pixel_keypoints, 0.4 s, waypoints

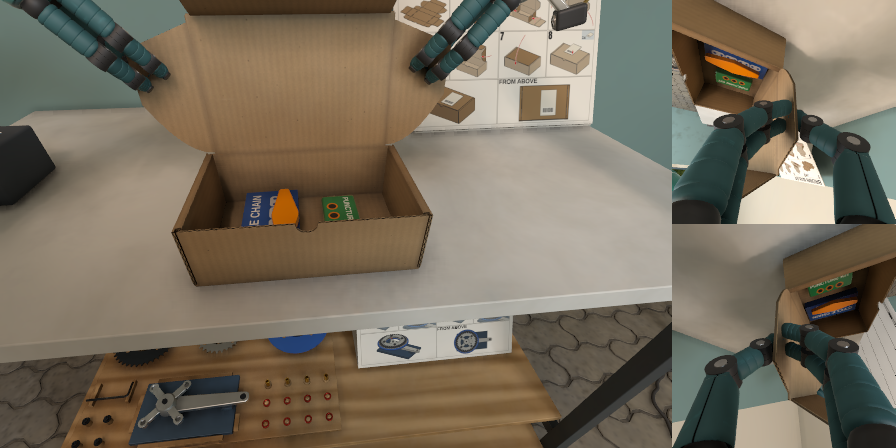R 107 -185 372, -60 55 58, -23 58 -78, 0, tips 0 -9 145, 12 4 145, -12 7 147. L -201 -160 342, 55 45 71, -50 -51 70, 0, tips 0 13 144, 12 0 143, -12 -3 146. Base. Head -8 39. Camera 1047, 0 -78 -63

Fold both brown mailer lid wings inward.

R707124382597263457592269461t500524485i500484492m500479489 L154125383307279459314285467t500479488i500512494m500522487 B500500500
